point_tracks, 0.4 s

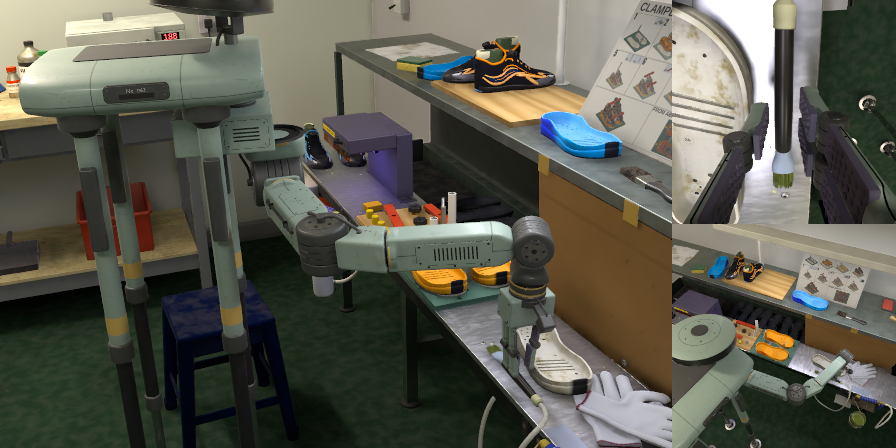R 336 248 1467, 2 89 45, -97 14 -22, 24. Base. Camera 859, -5 -92 -38
0: (524.9, 303.7, 1.413)
1: (530.5, 357.3, 1.472)
2: (508.3, 361.6, 1.462)
base: (0.000, 0.000, 0.000)

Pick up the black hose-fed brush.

0: (524.2, 320.1, 1.425)
1: (529.8, 372.6, 1.484)
2: (507.8, 376.9, 1.475)
